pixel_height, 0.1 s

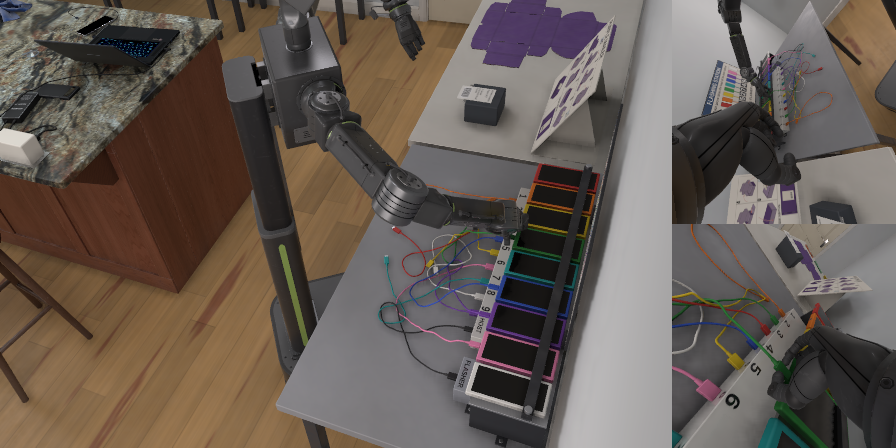R 309 1269 1147, 16 99 -4, 34 -2 94, 6, tips 17 26 91, 16 50 91, 6 38 53, -9 36 47, -18 35 43. L 113 1054 1705, 35 94 2, -5 0 100, 15, tips 14 -20 91, 14 -59 92, 6 -37 62, -8 -34 56, -17 -33 50. Base. Camera 1370, -8 71 70, 99 11 0

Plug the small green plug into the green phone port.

R504236101498506501508t499495499i499507500m500500503r500499501l501499501 L413055316500500500499t500500500i500500500m500500500r500500499l500500499 B500500500
